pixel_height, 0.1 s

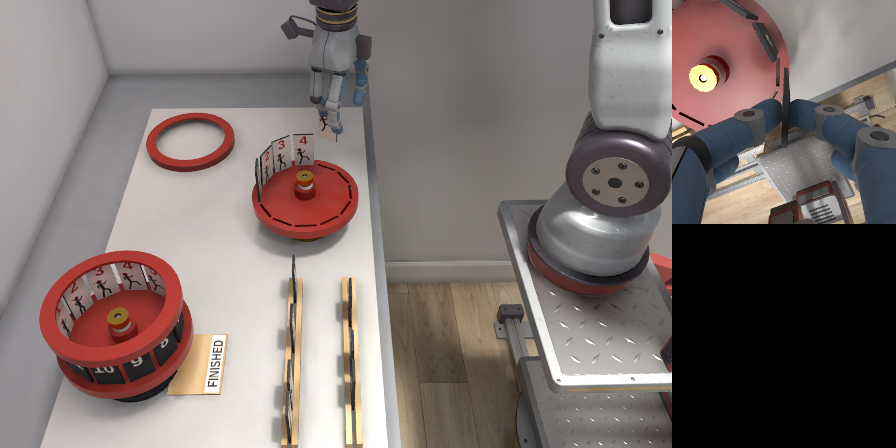R 3 584 827, 1 100 -1, 41 0 91, 0, tips 19 -7 146, 18 9 147, -18 41 147, -18 -41 146. Base. Camera 807, 0 72 70, 100 0 0

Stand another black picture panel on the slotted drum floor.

R335129186500498500499t500504498i500493497m500500500r500500500 B500500500
